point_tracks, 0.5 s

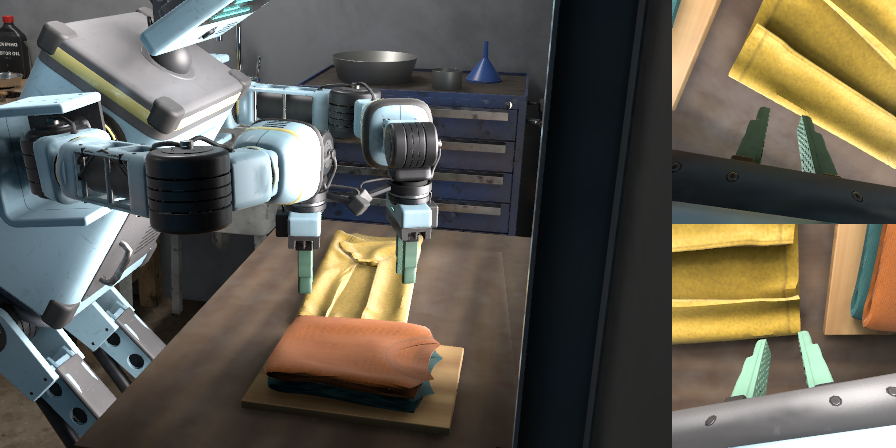R -48 89 1299, -1 95 32, -1 32 -95, 31. L 112 76 1324, -1 94 33, -16 -33 93, 31. Base. Camera 575, 1 -95 -32
0: (304.3, 206.9, 1.260)
1: (305.0, 273.4, 1.323)
2: (303.7, 285.8, 1.274)
10: (407.5, 198.8, 1.285)
11: (400.9, 264.0, 1.348)
12: (408.4, 276.1, 1.301)
base: (0.000, 0.000, 0.000)

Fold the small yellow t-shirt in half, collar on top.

0: (304.7, 216.5, 1.265)
1: (307.4, 281.9, 1.328)
2: (302.5, 294.7, 1.280)
10: (402.7, 216.3, 1.263)
11: (399.6, 282.0, 1.326)
12: (400.6, 294.8, 1.278)
